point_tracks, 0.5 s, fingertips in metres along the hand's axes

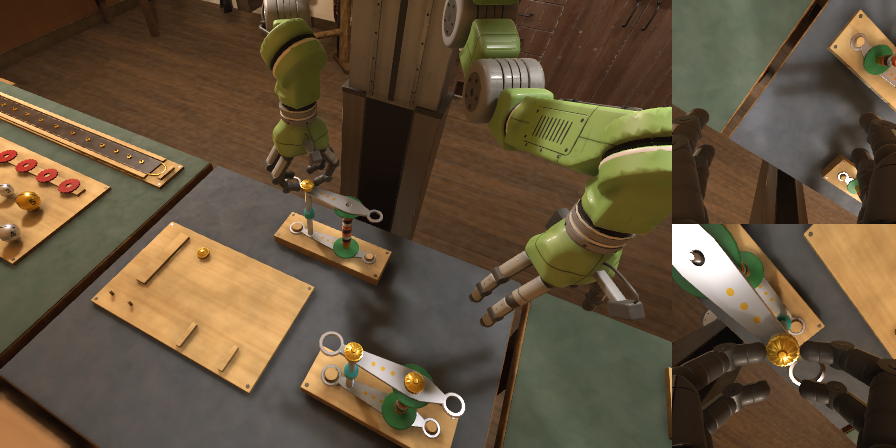R -63 -82 729, -1 64 77, -92 29 -25, 25, tips 18 -20 131, 18 20 130, -18 20 130, -18 -20 130. L 273 104 514, -1 63 77, -99 12 -11, 126, tips 18 74 147, 18 -74 147, -18 -74 147, -18 74 147. Base. Camera 1540, 1 -64 -77
0: (299.2, 130.3, 0.636)
1: (313.8, 178.1, 0.734)
2: (292.1, 184.1, 0.723)
3 thumb: (0.018, -0.020, 0.131)
4 index: (0.018, 0.020, 0.130)
5 middle: (-0.018, 0.020, 0.130)
6 ring: (-0.018, -0.020, 0.130)
10: (577.6, 247.5, 0.422)
11: (482.8, 305.8, 0.506)
12: (581.0, 291.0, 0.522)
13 thumb: (0.018, 0.074, 0.147)
14 index: (0.018, -0.074, 0.147)
15 middle: (-0.018, -0.074, 0.147)
16 ring: (-0.018, 0.074, 0.147)
base: (0.000, 0.000, 0.000)

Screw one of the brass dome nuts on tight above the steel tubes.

0: (299.1, 130.1, 0.636)
1: (314.0, 177.9, 0.735)
2: (291.6, 184.0, 0.723)
3 thumb: (0.018, -0.022, 0.131)
4 index: (0.018, 0.020, 0.131)
5 middle: (-0.018, 0.011, 0.130)
6 ring: (-0.018, -0.011, 0.130)
10: (577.7, 247.1, 0.421)
11: (482.9, 305.5, 0.506)
12: (581.2, 290.7, 0.522)
